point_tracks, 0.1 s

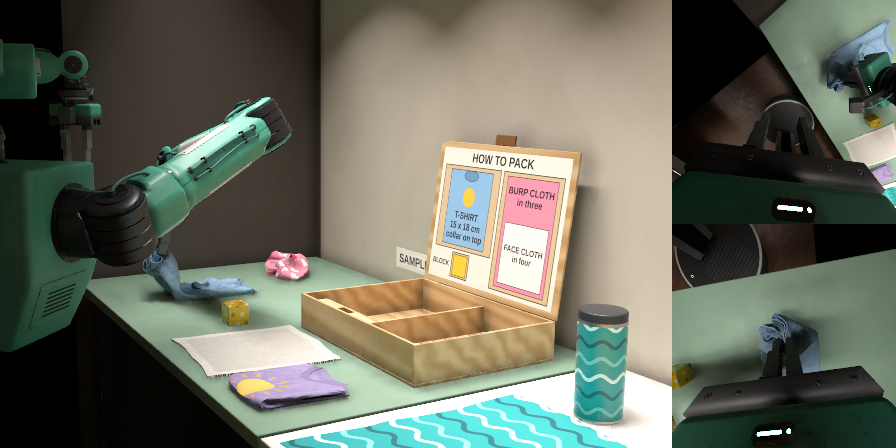R -413 59 2025, -19 98 4, -50 -13 86, 6. L -602 -157 1988, 0 99 15, 96 4 -27, 40. Base. Camera 493, 0 -99 -15
0: (169.5, 197.9, 2.020)
1: (162.1, 248.6, 2.013)
2: (158.5, 246.9, 2.036)
10: (73.9, 103.2, 1.969)
11: (87.5, 155.7, 1.979)
12: (64.7, 155.1, 1.996)
base: (0.000, 0.000, 0.000)

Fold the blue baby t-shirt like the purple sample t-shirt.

0: (182.5, 195.4, 2.034)
1: (171.2, 244.9, 2.024)
2: (167.8, 243.4, 2.044)
10: (74.0, 103.3, 1.970)
11: (87.6, 155.7, 1.980)
12: (64.8, 155.1, 1.996)
